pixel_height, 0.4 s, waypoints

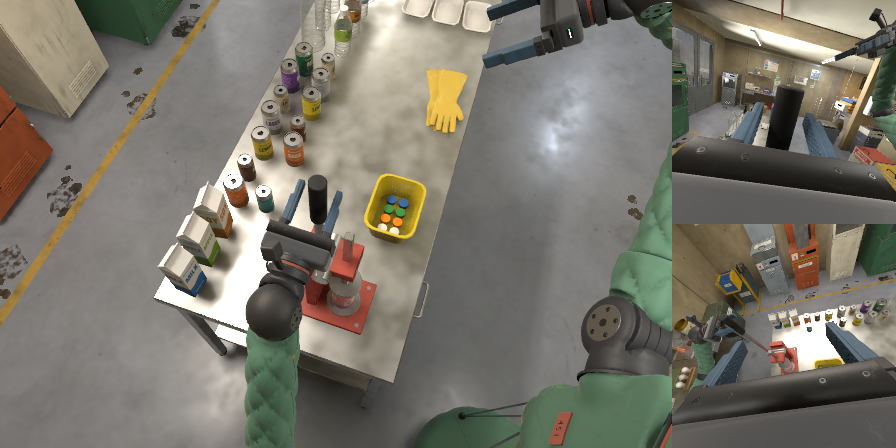R 253 539 607, -82 55 13, 22 10 97, 110. L -18 710 421, 33 -18 93, 94 0 -33, 56. Camera 1410, 1 89 46, 100 -2 0

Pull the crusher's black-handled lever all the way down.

R493034871500500500500 L321183703509500497501
